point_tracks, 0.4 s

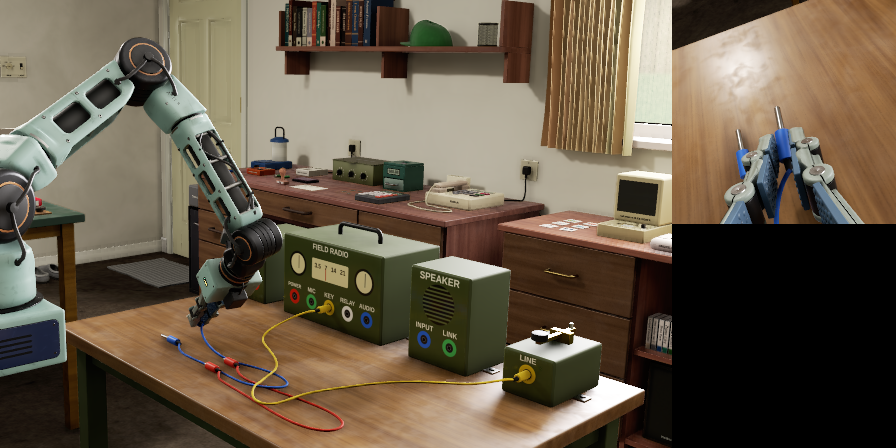R -263 179 1604, -46 53 71, 81 -9 58, 12. Base. Camera 541, 2 -98 -19
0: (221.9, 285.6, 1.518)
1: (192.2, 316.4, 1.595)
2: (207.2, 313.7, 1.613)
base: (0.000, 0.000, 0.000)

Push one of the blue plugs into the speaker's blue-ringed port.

0: (244.8, 279.4, 1.469)
1: (228.5, 308.6, 1.564)
2: (238.9, 307.7, 1.571)
